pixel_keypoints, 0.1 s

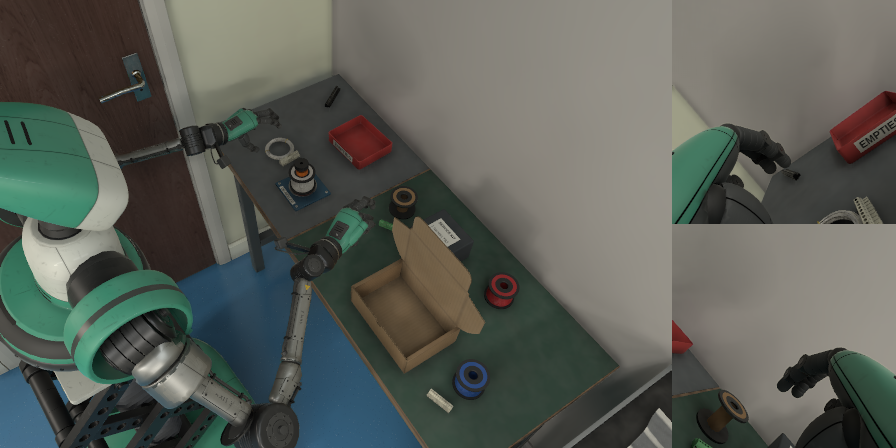R 60 -1 1362, 50 3 87, 34 -93 -16, 78, tips 15 0 124, 24 90 126, 6 94 125, -10 40 66, -22 39 60. L -193 -244 1585, 48 17 86, -64 74 21, 78, tips 15 0 124, 24 -90 126, 6 -94 125, -10 -40 66, -21 -39 59. Base. Camera 1235, 1 -59 -81

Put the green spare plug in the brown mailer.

R503487512521516507534473513t500513500i500489500m500488500r500500500l501500501 L409341504423382502442352508t500487500i500511500m500512500r500500500l500500500
